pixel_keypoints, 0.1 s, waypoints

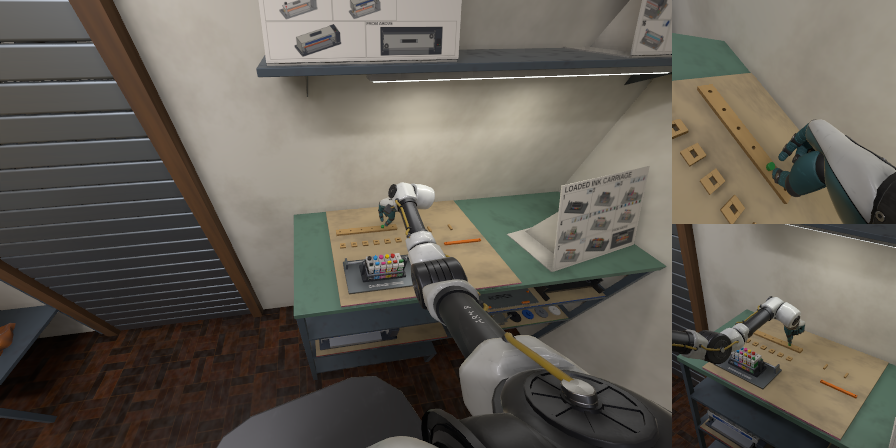R 195 -12 898, -2 69 72, -47 -64 61, 4, tips 15 33 124, 16 61 125, 6 44 74, -10 40 66, -22 39 59. Base. Camera 665, 0 -72 -69

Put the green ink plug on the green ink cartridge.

R552464507549501503543492511t500497500i499503500m500500500r500500500l500500500 B500500500
